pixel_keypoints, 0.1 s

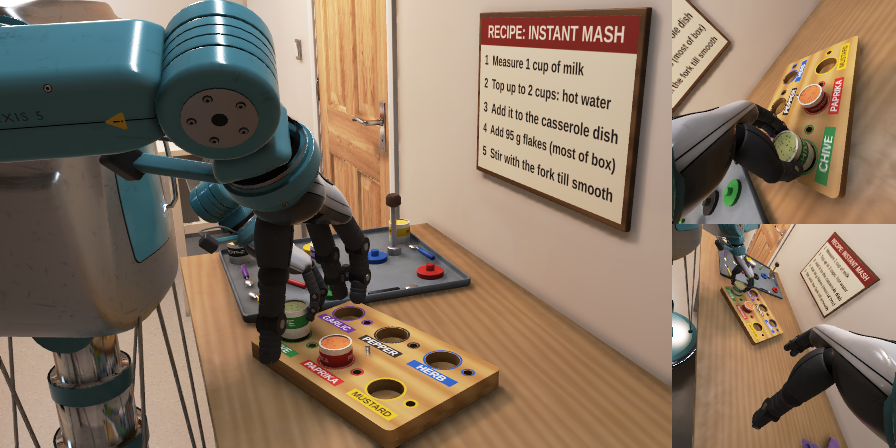R -20 72 519, 5 95 31, 48 -29 83, 96, tips 15 -12 123, 21 106 124, 4 106 125. L -71 142 1058, 5 95 30, -100 3 7, 43, tips 15 -19 124, 24 -77 126, 6 -77 125. Base. Camera 530, -5 -95 -31

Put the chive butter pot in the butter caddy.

R465416500t500500500i500500500 L450530502442634501471633502t501481496i499510499m500509498
